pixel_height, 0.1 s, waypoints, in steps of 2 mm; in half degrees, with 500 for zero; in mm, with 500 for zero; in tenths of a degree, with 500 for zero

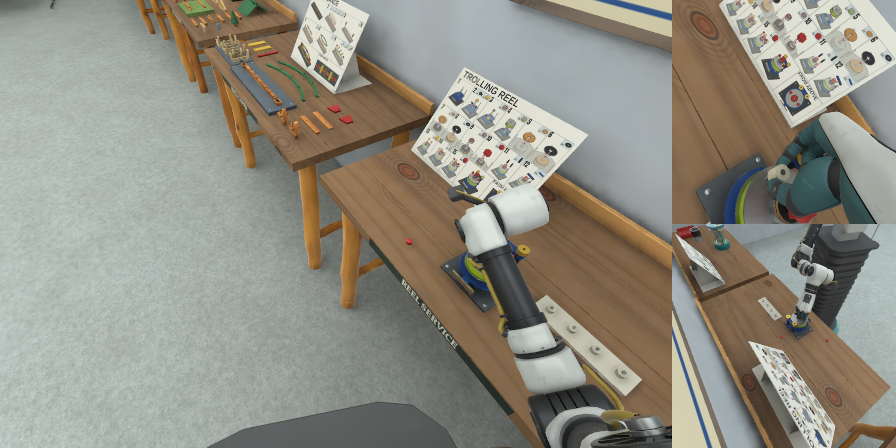R 336 576 458, 0 100 0, 50 0 87, 4, tips 16 33 124, 16 61 125, 7 44 65, -10 42 58, -21 40 53. Base. Camera 1554, 0 76 65, 100 0 0

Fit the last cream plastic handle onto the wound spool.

R481239484499500500496t499506499i501494498m500500501r500500501l500500500 B499500500
